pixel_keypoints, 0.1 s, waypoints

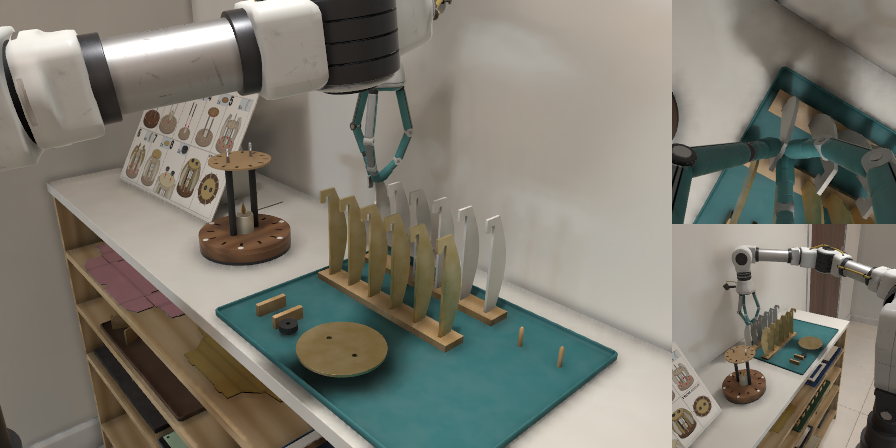R 69 -82 984, 0 92 40, 64 30 -71, 0, tips 0 -8 199, 4 4 199, -5 4 199. Base. Camera 478, -1 -92 -39

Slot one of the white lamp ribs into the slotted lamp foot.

R542303494535409496545414492t500513496i486490493m514490493 B500500500
